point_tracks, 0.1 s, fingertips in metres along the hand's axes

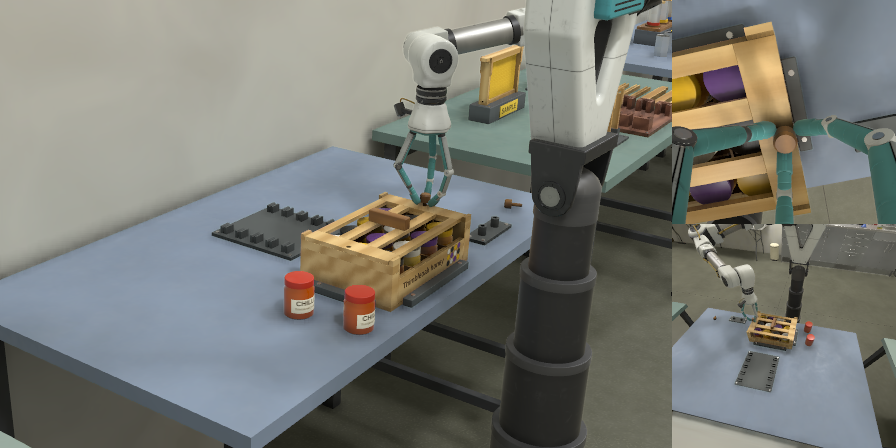R 180 -51 1986, -2 92 38, 97 -7 22, 20, tips 0 -15 198, 15 8 200, -14 9 200. Base. Camera 800, 3 -93 -37
0: (427.4, 141.2, 1.940)
1: (414.5, 198.4, 1.981)
2: (433.3, 197.2, 1.990)
3 thumb: (0.000, -0.015, 0.198)
4 index: (0.015, 0.008, 0.200)
5 middle: (-0.014, 0.009, 0.200)
base: (0.000, 0.000, 0.000)

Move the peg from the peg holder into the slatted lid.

0: (427.6, 136.0, 1.936)
1: (414.1, 193.5, 1.977)
2: (434.2, 192.2, 1.987)
3 thumb: (0.000, -0.017, 0.198)
4 index: (0.016, 0.009, 0.199)
5 middle: (-0.015, 0.010, 0.199)
